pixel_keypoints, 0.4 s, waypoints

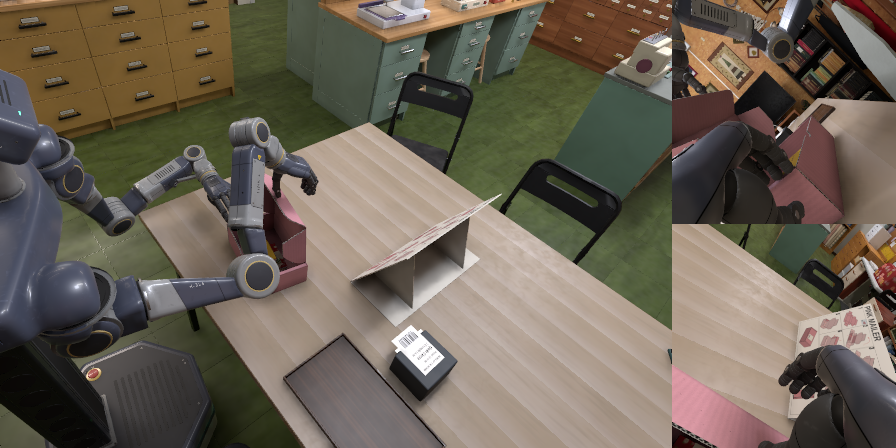R -117 -91 1066, -11 69 71, 86 -29 42, 60, tips 15 9 124, 21 84 126, 4 84 125, -12 84 122, -28 87 109. L -332 -15 1246, 39 89 25, -45 -5 89, 30, tips 15 -24 124, 21 -69 126, 4 -70 125, -12 -70 122, -28 -72 109. Base. Camera 992, 11 -69 -71

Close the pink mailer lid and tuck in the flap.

R447411510432469510457460507t500500500i500500499m500500500r500499500l500500500 L375441501392493499394494506t500500500i500502500m500504499r500501500l500500500 B500500500
